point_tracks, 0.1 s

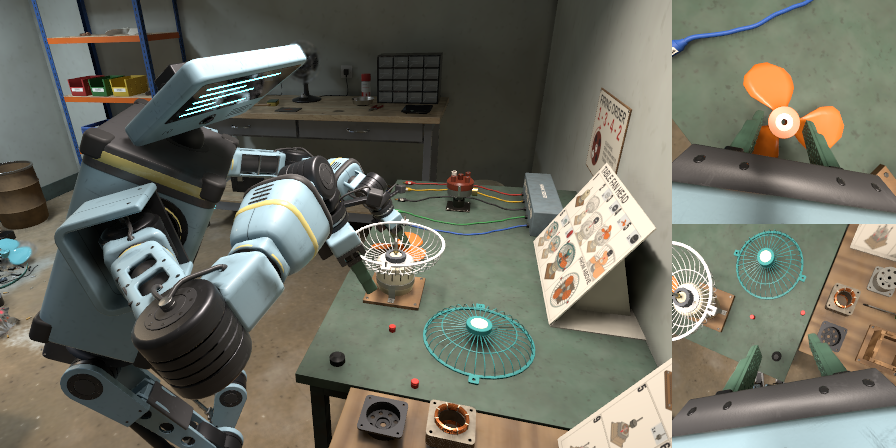R 46 91 806, 44 75 49, 29 40 -87, 66. L 195 46 1359, 48 69 55, 40 38 -83, 55. Base. Camera 1467, -4 -90 -43
0: (331.2, 223.5, 0.747)
1: (353.2, 262.3, 0.843)
2: (369.4, 286.4, 0.769)
10: (383.0, 210.4, 1.294)
11: (406.4, 243.6, 1.328)
12: (393.4, 233.4, 1.391)
base: (0.000, 0.000, 0.000)

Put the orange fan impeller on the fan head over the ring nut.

0: (331.1, 223.4, 0.747)
1: (353.2, 262.2, 0.843)
2: (369.4, 286.3, 0.769)
10: (382.9, 213.0, 1.297)
11: (406.3, 246.0, 1.331)
12: (393.3, 235.7, 1.394)
